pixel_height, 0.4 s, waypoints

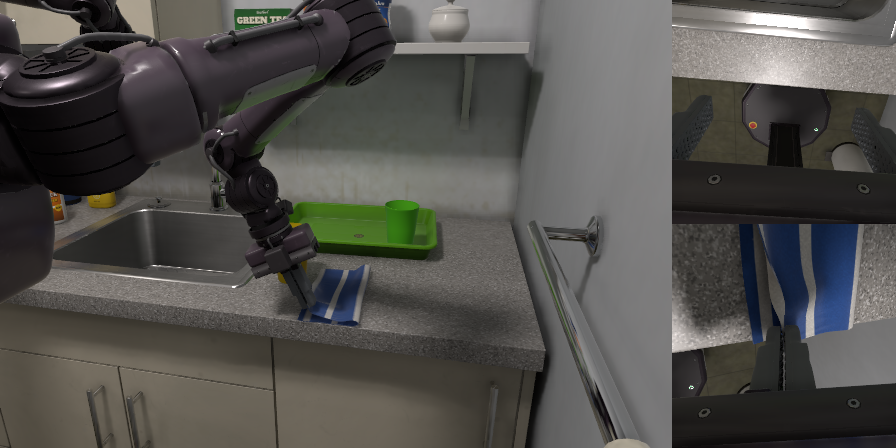R -51 404 763, 40 91 -4, 91 -41 -10, 2. L -385 187 901, 0 100 0, 97 0 -23, 110. Camera 441, 0 33 94, 100 0 0

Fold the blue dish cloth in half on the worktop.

R304300034500500498498 L124157253500500500500
